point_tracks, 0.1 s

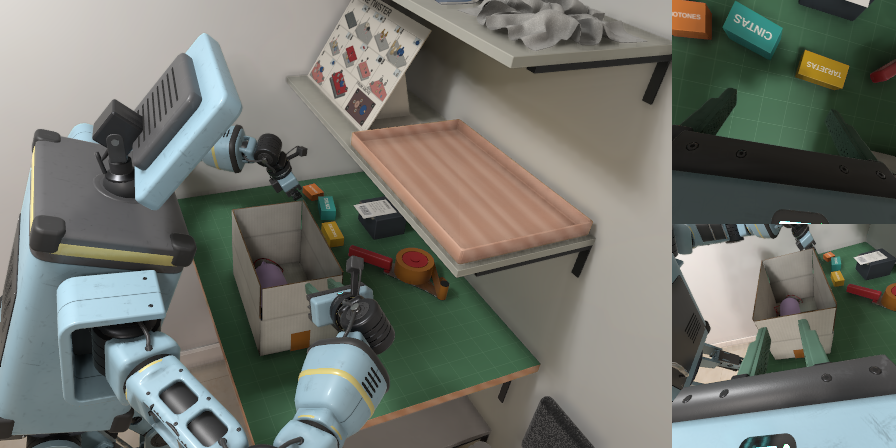R -29 124 1098, -39 -21 90, 92 -17 36, 36. L -109 -72 1695, 38 63 68, 39 55 -73, 110. Base. Camera 1861, 7 -81 -58
0: (344.8, 307.5, 0.991)
1: (306.6, 289.5, 1.089)
2: (333.1, 283.4, 1.108)
10: (281.1, 171.4, 1.613)
11: (306.4, 210.7, 1.647)
12: (291.5, 188.1, 1.742)
base: (0.000, 0.000, 0.000)

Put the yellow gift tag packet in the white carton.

0: (345.3, 307.0, 0.992)
1: (307.1, 289.1, 1.090)
2: (333.5, 283.1, 1.110)
10: (281.5, 171.5, 1.615)
11: (306.7, 210.7, 1.649)
12: (291.8, 188.2, 1.744)
base: (0.020, 0.011, 0.005)
